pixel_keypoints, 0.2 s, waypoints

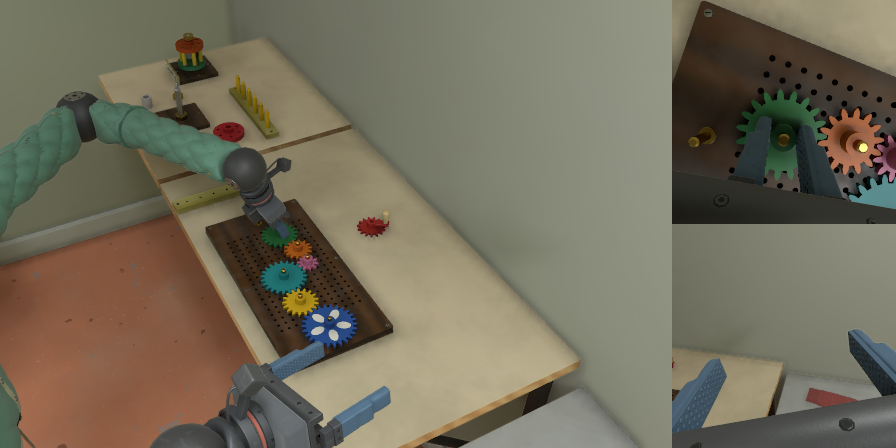R 11 176 862, 78 -35 53, 62 30 -72, 110. L -125 10 1637, 28 57 77, 58 54 -61, 24. Base. Camera 1121, 1 -76 -65

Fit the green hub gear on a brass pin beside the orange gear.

R422797500 L424457500449514499437496501 B500500500
